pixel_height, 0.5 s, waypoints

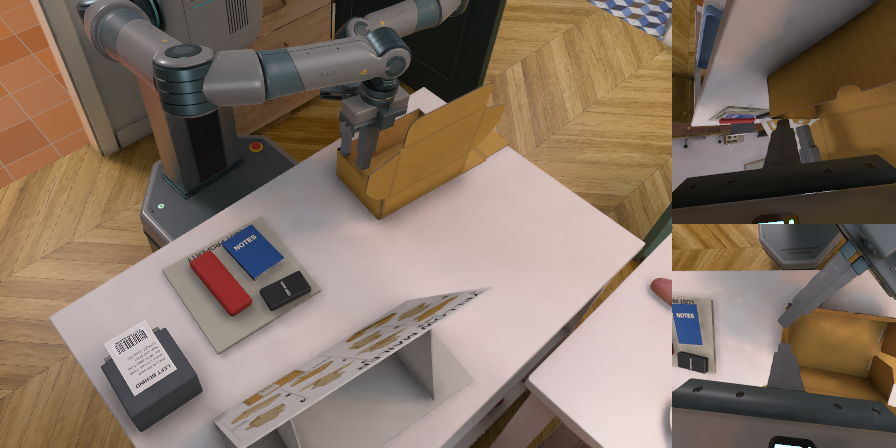R 81 913 846, -9 99 -7, 82 11 56, 0. L 46 925 891, -6 43 -90, 100 0 -7, 0. Base. Camera 1021, 2 80 60, 100 -3 0

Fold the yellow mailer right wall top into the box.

R362172075499500503500 L346154078505499500500 B500500500
